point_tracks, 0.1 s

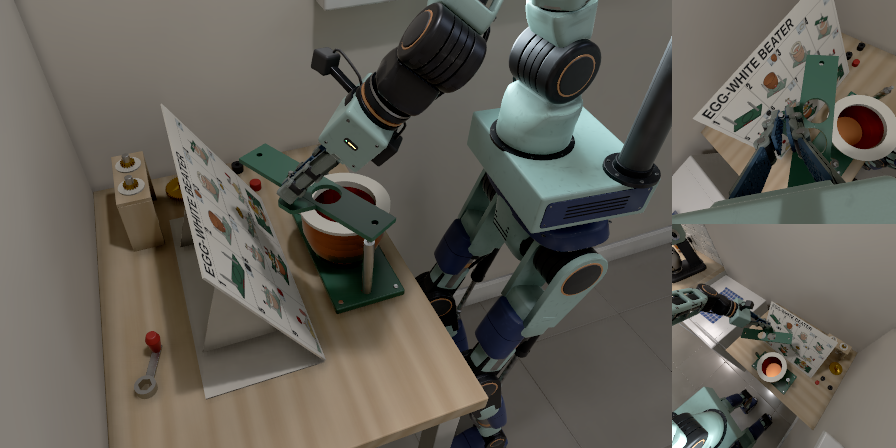R -57 -52 737, -58 44 68, 31 -65 69, 7. Base. Camera 758, 0 -72 -69
0: (345.7, 136.1, 0.655)
1: (289.3, 191.2, 0.727)
2: (296.8, 179.0, 0.746)
base: (0.000, 0.000, 0.000)

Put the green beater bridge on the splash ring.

0: (349.4, 137.9, 0.697)
1: (300.5, 182.0, 0.782)
2: (307.7, 174.4, 0.795)
